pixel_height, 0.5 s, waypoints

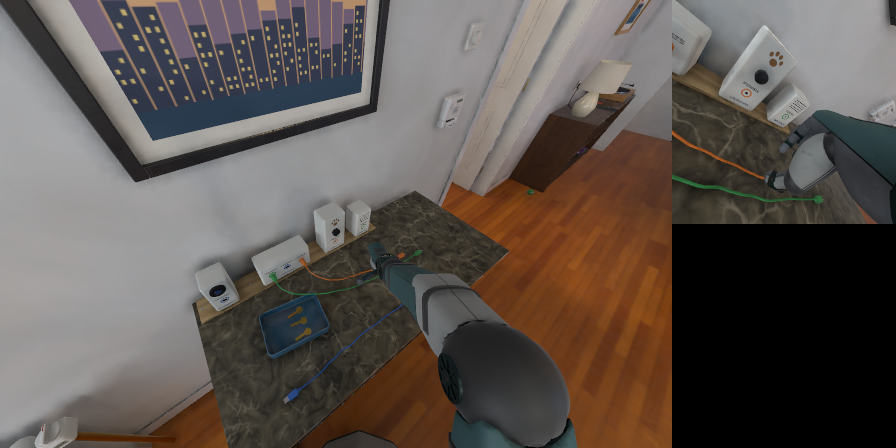R 134 670 474, 4 97 24, -7 -23 97, 20, tips 15 23 124, 15 72 125, 6 43 74. Base. Head 75 45. Camera 769, 0 71 71, 100 0 0

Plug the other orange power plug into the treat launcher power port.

R395251062497465445499t500500500i500500500m500500500
